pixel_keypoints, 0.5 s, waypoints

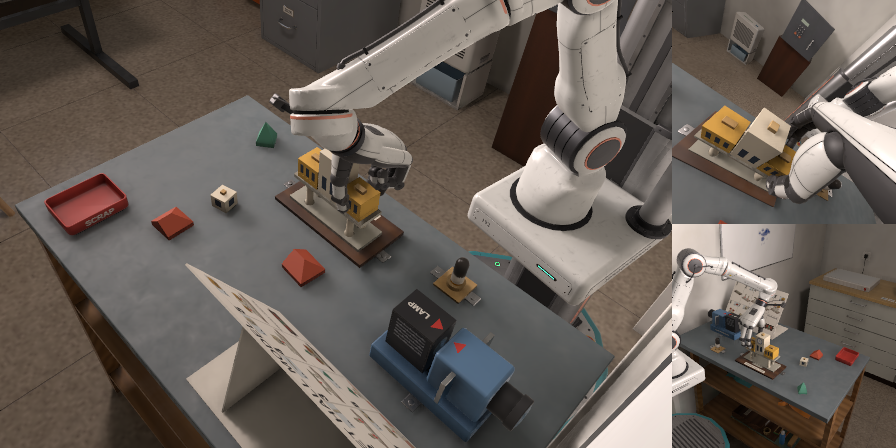R 46 -58 1054, -6 69 73, 73 -47 50, 64, tips 22 23 177, 34 109 178, 9 109 178, -14 58 88, -31 57 79. Camera 849, 6 -68 -73

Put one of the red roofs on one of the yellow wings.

R530371493508462495538434492t500500500i500500500m500500500r500499504l502498506
